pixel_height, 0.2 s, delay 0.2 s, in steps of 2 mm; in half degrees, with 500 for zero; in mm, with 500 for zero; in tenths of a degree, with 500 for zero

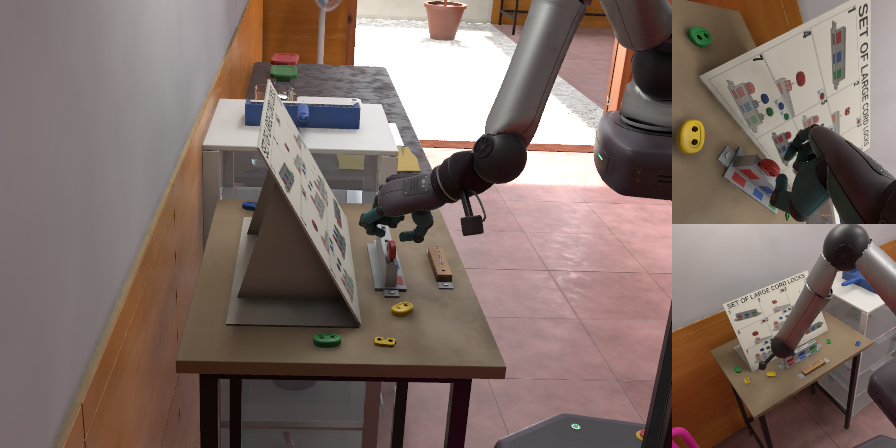R 110 517 1261, -10 85 52, -99 -13 2, 11, tips 17 29 106, 17 65 107, 7 44 74, -10 40 66, -21 39 59. Base. Camera 1373, 2 37 93, 100 -4 0

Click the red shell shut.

R389238427508495493499t500500499i499500500m500500499r500500500l500500499 B500500500
